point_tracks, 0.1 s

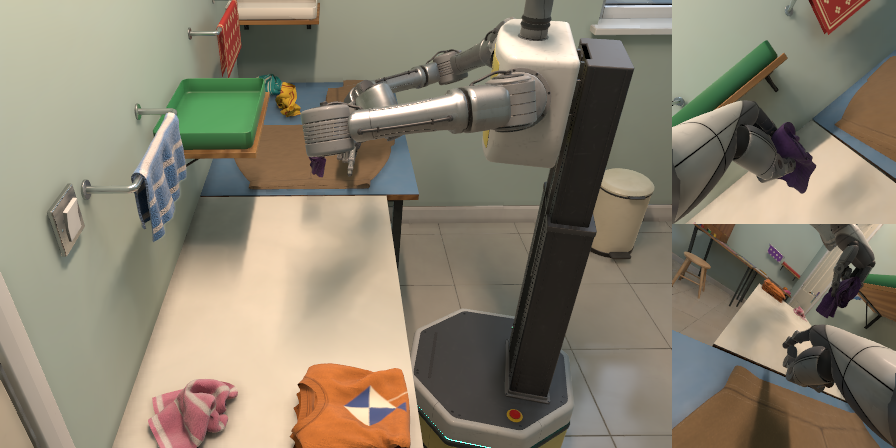R 45 -178 1891, -7 96 29, -23 26 -94, 0, tips 27 85 102, 31 119 131, 5 43 70, -11 41 63. L -50 -208 1624, -30 75 58, 94 34 5, 5, tips 16 -37 134, 17 -67 136, 7 -48 70, -11 -45 63. Base. Camera 984, -1 -82 -57
0: (351.8, 130.7, 1.857)
1: (349.4, 167.3, 1.901)
2: (348.1, 168.4, 1.882)
3: (0.027, 0.085, 0.102)
4: (0.031, 0.119, 0.131)
5: (0.005, 0.043, 0.070)
6: (-0.011, 0.041, 0.063)
10: (329.7, 110.5, 1.554)
11: (321.0, 149.5, 1.625)
12: (312.6, 146.4, 1.623)
13: (0.016, -0.037, 0.134)
14: (0.017, -0.067, 0.136)
15: (0.007, -0.048, 0.070)
16: (-0.011, -0.045, 0.063)
base: (0.000, 0.000, 0.000)

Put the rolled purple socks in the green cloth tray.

3: (0.028, 0.086, 0.102)
4: (0.031, 0.118, 0.131)
5: (0.006, 0.043, 0.069)
6: (-0.011, 0.041, 0.064)
10: (326.7, 98.3, 1.529)
11: (316.9, 138.0, 1.599)
12: (309.3, 135.0, 1.599)
13: (0.016, -0.038, 0.134)
14: (0.017, -0.065, 0.135)
15: (0.007, -0.048, 0.074)
16: (-0.011, -0.045, 0.065)
